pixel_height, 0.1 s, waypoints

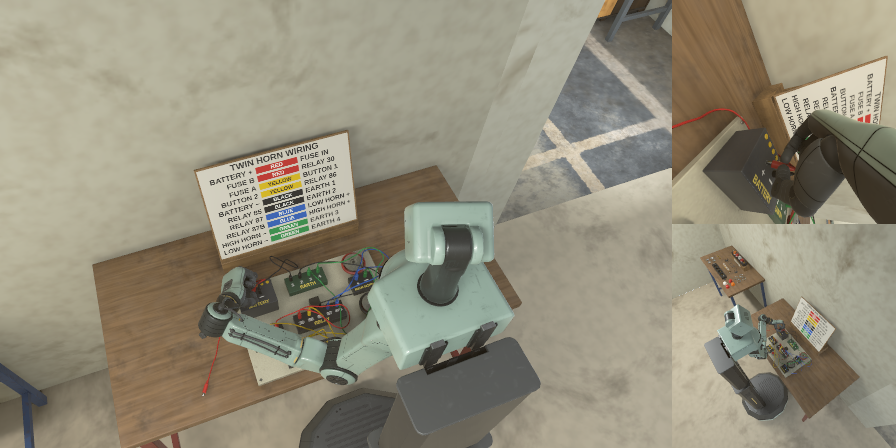R -201 1470 746, 55 78 29, -35 -10 93, 0, tips 23 42 129, 25 65 131, 8 54 76, -14 52 68. Base. Camera 1574, 2 83 56, 100 -3 0

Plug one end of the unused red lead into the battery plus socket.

R251290104506502483500t501507497i501494496m500500500r500499500 B500500500
